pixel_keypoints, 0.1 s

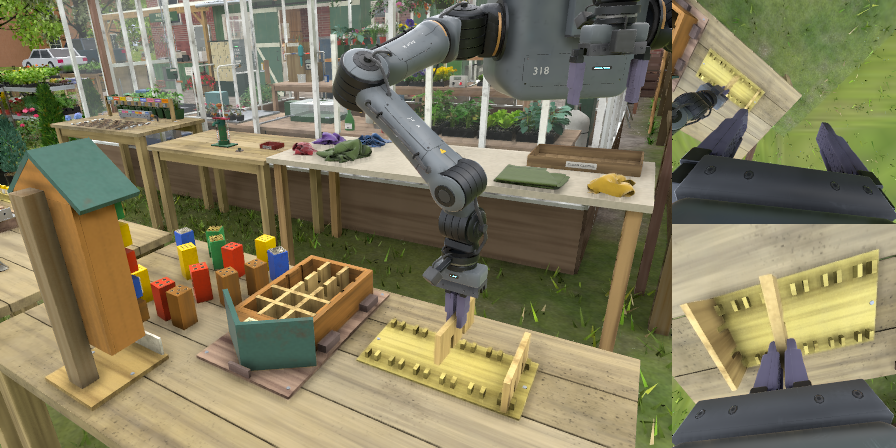R 242 190 936, 5 93 37, -80 -19 57, 10. L 491 -234 858, 4 92 38, 100 -3 -5, 94. Base. Camera 657, -5 -92 -38

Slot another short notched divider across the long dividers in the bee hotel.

R606541511609623513600618509
